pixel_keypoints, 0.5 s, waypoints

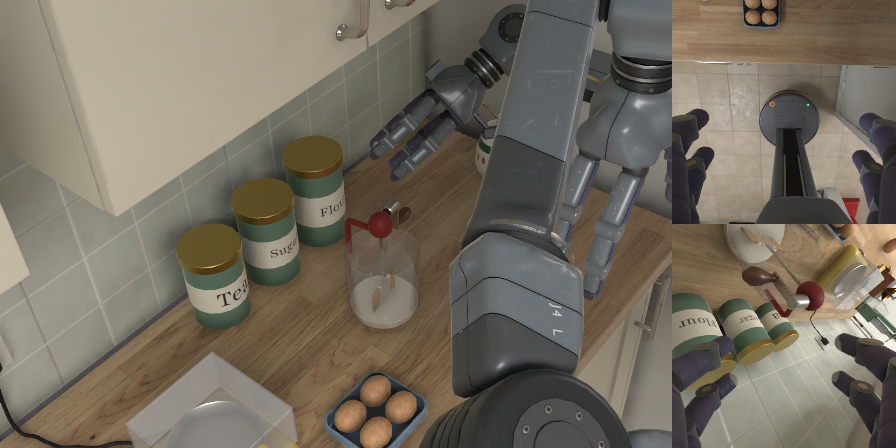R 83 -107 1380, -73 66 17, -4 21 -98, 105, tips 22 -62 176, 22 62 176, -22 62 176, -22 -62 176. L 287 1 907, 7 75 66, 66 -53 53, 151, tips 22 88 176, 22 -88 176, -22 -88 176, -22 88 176. Camera 1093, -7 -75 -66

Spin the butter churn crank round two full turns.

R609317500551395463552397538t500610481i500451511m500449511r500547511 L795358500
